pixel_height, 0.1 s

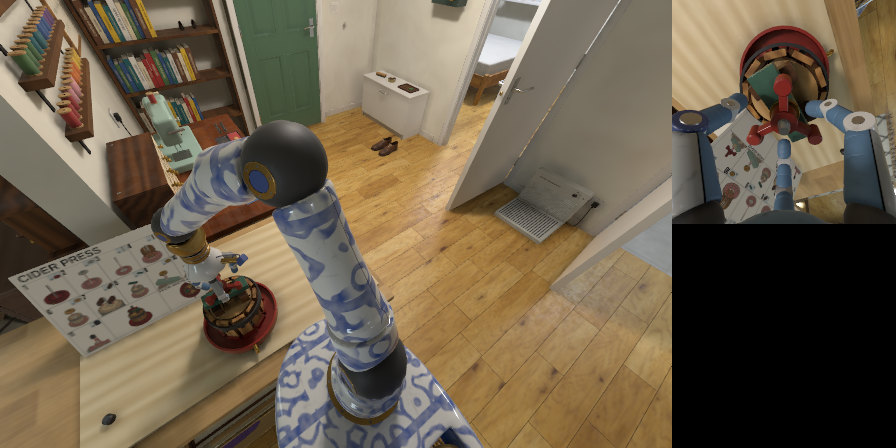R -309 615 317, 0 100 1, -44 0 -90, 68, tips 0 -54 147, 32 18 146, -32 18 147. Base. Camera 856, 0 75 66, 100 0 0

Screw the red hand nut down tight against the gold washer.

R219284241500500500490t500510500i497499500m503498500 B500500500
